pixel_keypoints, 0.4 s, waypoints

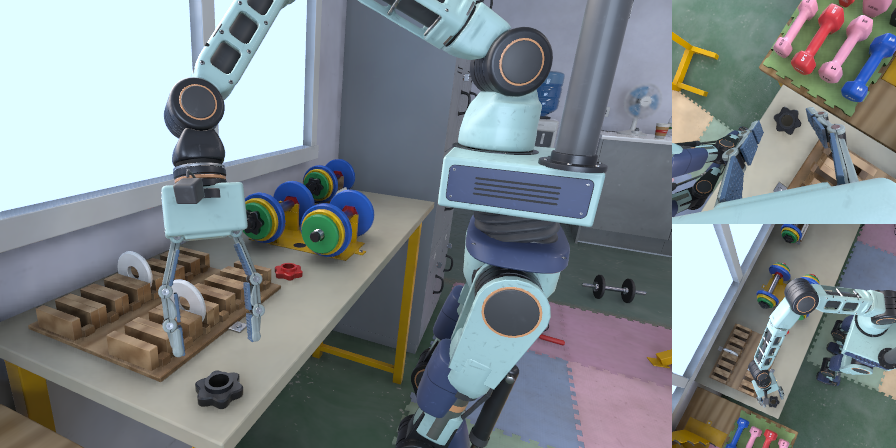R -149 134 521, 12 99 -5, -92 9 -39, 78. Base. Camera 377, 5 -95 -31

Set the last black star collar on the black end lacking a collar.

R373581539419707534342733536 B500500500
